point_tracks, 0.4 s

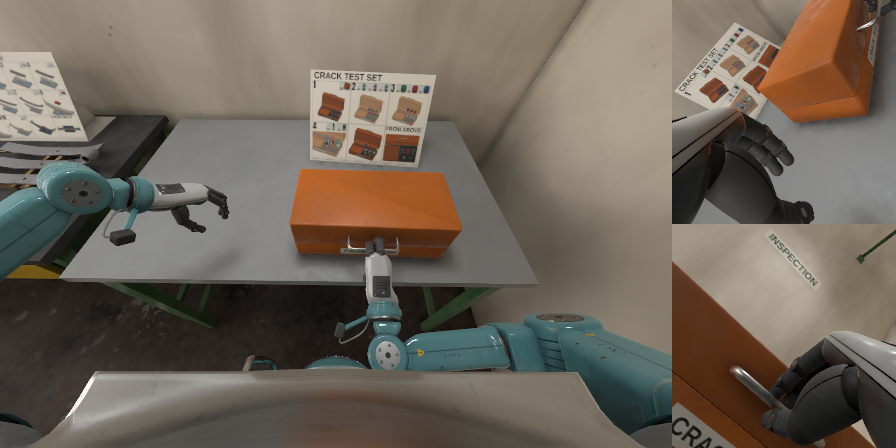R 84 65 540, 4 -36 93, 2 -93 -36, 10, tips 15 35 124, 21 59 127, 4 60 126. L -294 -8 530, 6 53 85, -70 62 -34, 40, tips 15 -19 124, 21 -75 125, 4 -74 125. Base. Head 0 54. Camera 1399, 0 -58 -81
0: (376.7, 279.7, 0.428)
1: (369.4, 255.2, 0.545)
2: (370.3, 244.4, 0.534)
3: (0.015, 0.035, 0.124)
4: (0.021, 0.059, 0.127)
5: (0.004, 0.060, 0.126)
10: (177.8, 185.6, 0.429)
11: (199.4, 227.7, 0.520)
12: (222.1, 211.9, 0.540)
13: (0.015, -0.019, 0.124)
14: (0.021, -0.075, 0.125)
15: (0.004, -0.074, 0.125)
base: (0.000, 0.000, 0.000)
head: (0.001, 0.948)

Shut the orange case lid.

0: (376.5, 280.3, 0.428)
1: (369.0, 259.4, 0.549)
2: (370.6, 241.3, 0.531)
3: (0.015, 0.025, 0.124)
4: (0.021, 0.069, 0.126)
5: (0.004, 0.069, 0.126)
10: (177.4, 185.7, 0.428)
11: (199.1, 227.8, 0.519)
12: (221.9, 211.9, 0.540)
15: (0.004, -0.073, 0.125)
